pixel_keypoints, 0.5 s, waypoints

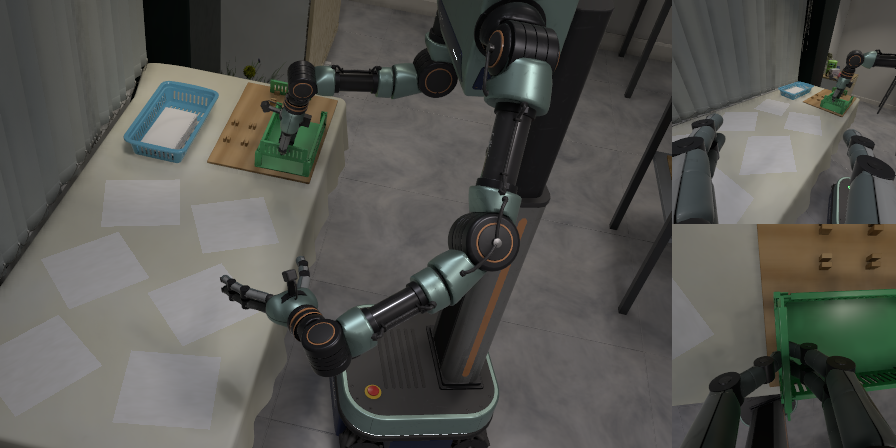R -134 -196 1984, -23 61 76, 20 -73 65, 0, tips 0 -7 144, 12 7 146, -12 6 146. L -129 92 1400, -49 -45 75, 87 -27 41, 126, tips 0 75 145, 12 -74 147, -12 -74 147. Base. Camera 2064, 11 -72 -68

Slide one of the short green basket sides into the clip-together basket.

R455358517446412515447401517t500530479i500473483m500473483 L458626500464556500392591500 B500500500
